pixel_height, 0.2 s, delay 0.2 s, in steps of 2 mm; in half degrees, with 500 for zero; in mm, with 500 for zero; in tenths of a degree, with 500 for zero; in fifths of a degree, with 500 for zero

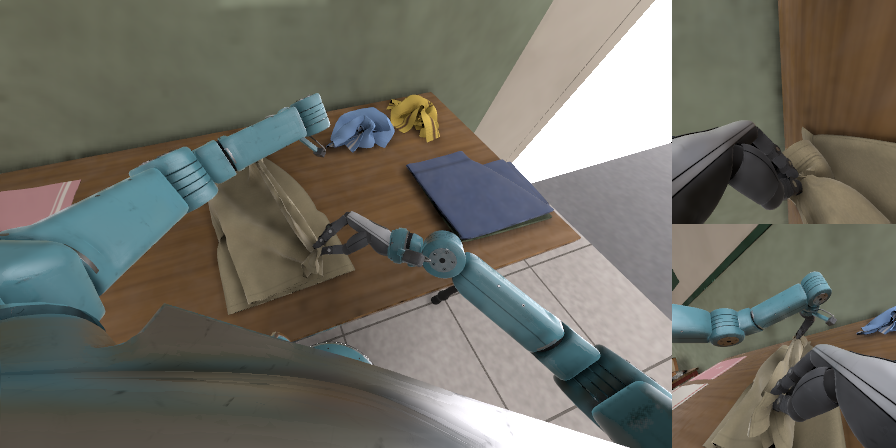R -29 406 198, -87 39 -29, -35 -9 93, 0, tips 12 41 124, 22 50 126, 1 53 126. L -217 416 502, -75 63 -22, 26 -2 -96, 0, tips 16 -29 124, 20 -42 123, 5 -41 122. Base. Head 15 58. Camera 1294, 0 85 53, 100 0 0

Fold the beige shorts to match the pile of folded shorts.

R328250433491502510500t509536479i496473485m504487493 L260151433495496524500t504462483i497520488m500507496 B500500500
